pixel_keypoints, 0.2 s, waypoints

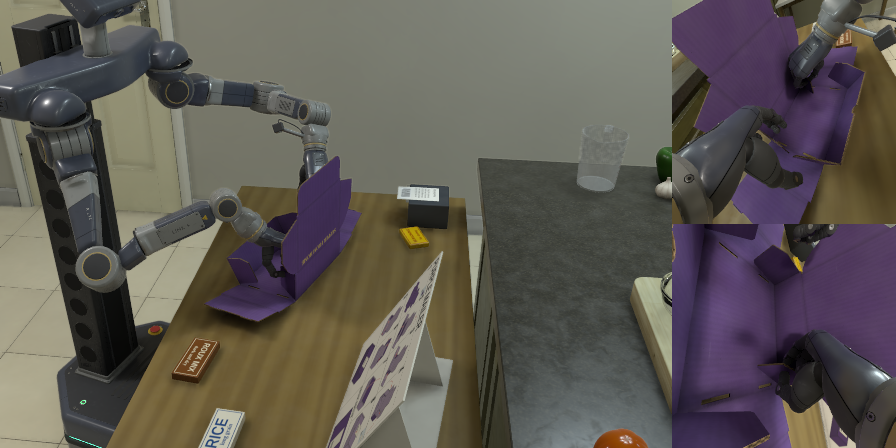R -114 128 1717, 19 97 17, 88 -25 41, 0, tips 16 37 106, 19 51 108, 6 46 62, -10 43 56, -22 42 51. L -78 -52 1880, -23 88 41, -35 -47 81, 75, tips 15 -2 124, 23 -92 125, 6 -92 125, -10 -40 66, -22 -39 60. Base. Camera 1008, 0 -87 -50

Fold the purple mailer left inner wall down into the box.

R441509501447584501455580502t504520487i505480482m500499501r500500500l501499500 L488397522467450514481470520t500500500i500500501m500500500r500500500l500500500 B500500500
